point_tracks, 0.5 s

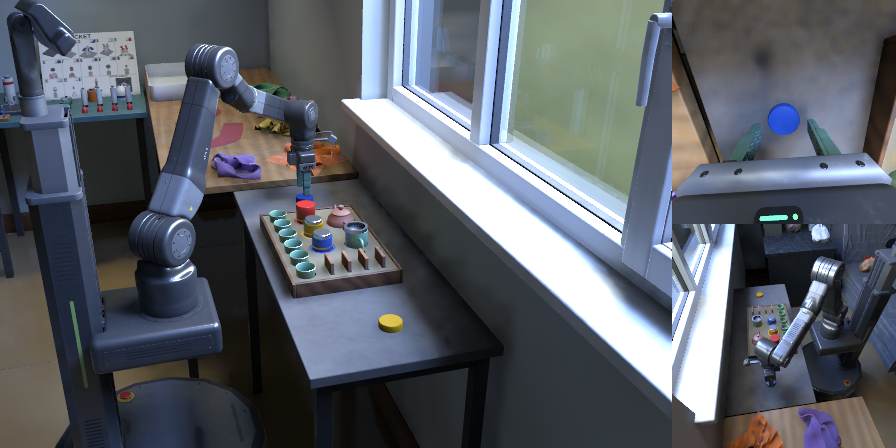R -96 -109 2147, 0 91 41, 28 40 -88, 66. Base. Camera 1584, 0 -91 -42
0: (301.9, 147.6, 2.098)
1: (299.4, 181.2, 2.185)
2: (306.2, 191.5, 2.110)
base: (0.000, 0.000, 0.000)

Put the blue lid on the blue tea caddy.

0: (302.3, 156.0, 2.109)
1: (300.8, 190.7, 2.185)
2: (305.6, 198.0, 2.132)
